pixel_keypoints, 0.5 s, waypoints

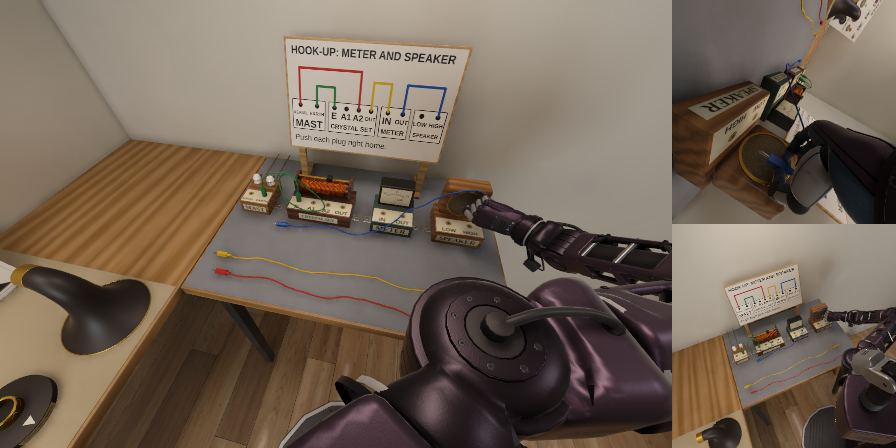R 342 -47 631, 12 -55 83, -99 -10 8, 3, tips 16 27 91, 16 47 91, 6 38 53, -9 36 47, -18 35 43. Base. Head -46 49. Camera 558, 0 -66 -75

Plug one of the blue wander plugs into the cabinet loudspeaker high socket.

R659512501643470501636469500t501506497i500495498m500500500r500500500l500500500 B500500500
